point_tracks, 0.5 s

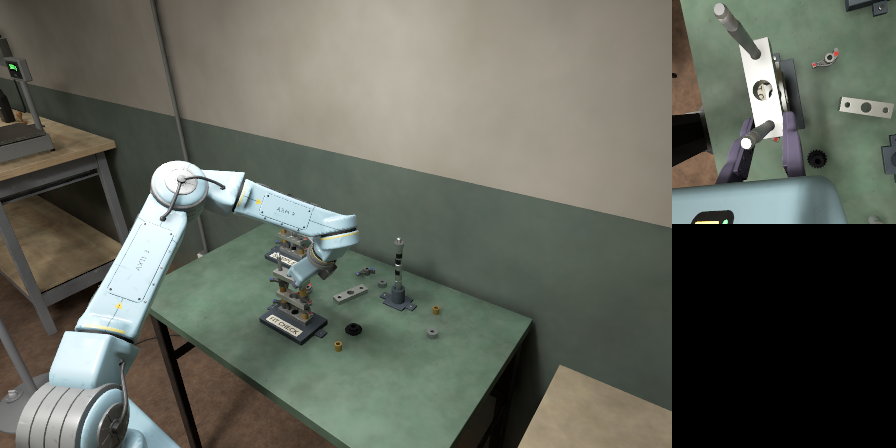R -71 127 1091, -40 57 72, 63 -40 66, 30. Base. Camera 767, -5 -88 -47
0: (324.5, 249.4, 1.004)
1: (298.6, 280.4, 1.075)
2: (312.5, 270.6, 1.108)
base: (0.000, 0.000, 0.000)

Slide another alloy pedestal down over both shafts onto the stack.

0: (325.0, 254.1, 1.012)
1: (303.3, 281.7, 1.091)
2: (309.1, 277.5, 1.105)
